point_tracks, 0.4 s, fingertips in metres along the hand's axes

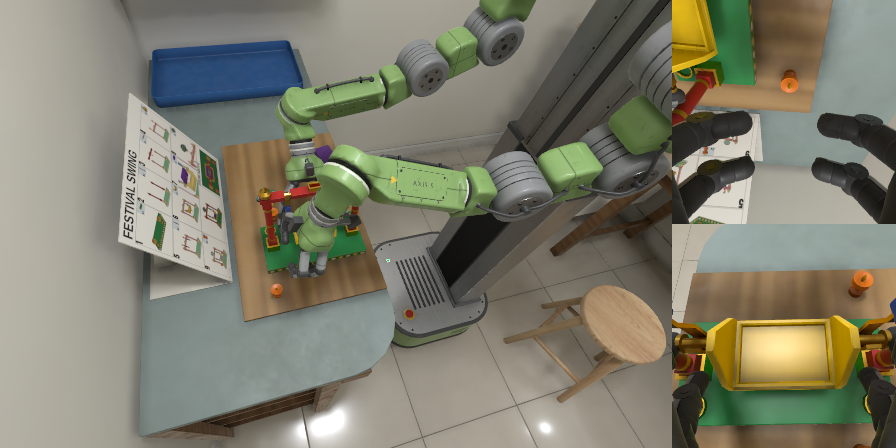R -59 -19 837, 12 96 27, -96 18 -21, 126, tips 18 -80 143, 18 80 143, -18 70 148, -18 -71 148. L -83 64 697, -41 54 74, 28 84 -46, 42, tips 18 29 131, 18 -29 131, -18 -29 131, -18 29 131. Base. Camera 813, 8 -54 -84
0: (303.8, 166.6, 0.805)
1: (339.5, 210.3, 0.852)
2: (281.5, 220.8, 0.821)
3 thumb: (0.018, -0.080, 0.143)
4 index: (0.018, 0.080, 0.143)
5 middle: (-0.018, 0.070, 0.148)
6 ring: (-0.018, -0.071, 0.148)
10: (315.7, 222.6, 0.609)
11: (297.8, 268.0, 0.683)
12: (291.1, 241.3, 0.712)
13 thumb: (0.018, 0.029, 0.131)
14 index: (0.018, -0.029, 0.131)
15 middle: (-0.018, -0.029, 0.131)
16 ring: (-0.018, 0.029, 0.131)
base: (0.000, 0.000, 0.000)

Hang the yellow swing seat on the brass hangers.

0: (303.8, 166.6, 0.805)
1: (339.5, 210.2, 0.852)
2: (281.4, 220.7, 0.821)
3 thumb: (0.018, -0.082, 0.143)
4 index: (0.018, 0.081, 0.142)
5 middle: (-0.018, 0.069, 0.148)
6 ring: (-0.018, -0.071, 0.147)
10: (315.8, 222.7, 0.609)
11: (297.9, 268.2, 0.683)
12: (291.1, 241.2, 0.712)
16 ring: (-0.018, 0.029, 0.130)
